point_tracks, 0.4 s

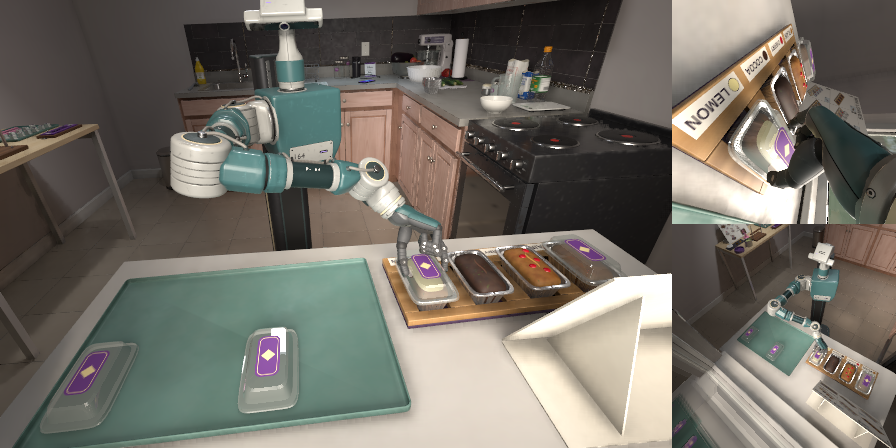R 187 92 725, 10 99 -8, 99 -10 8, 47, tips 13 5 124, 14 87 125, 6 45 65, -10 42 57, -22 42 52. Base. Camera 516, -4 -87 -49
0: (416.9, 210.2, 0.735)
1: (408.6, 268.4, 0.722)
2: (439.4, 265.0, 0.727)
3: (0.013, 0.005, 0.124)
4: (0.014, 0.087, 0.125)
5: (0.006, 0.045, 0.065)
6: (-0.010, 0.042, 0.057)
7: (-0.022, 0.042, 0.052)
base: (0.000, 0.000, 0.000)

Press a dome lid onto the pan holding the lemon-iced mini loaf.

0: (415.7, 218.0, 0.745)
1: (410.4, 275.1, 0.733)
2: (434.5, 272.5, 0.738)
3: (0.017, 0.015, 0.125)
4: (0.015, 0.078, 0.125)
6: (-0.011, 0.043, 0.057)
7: (-0.021, 0.041, 0.053)
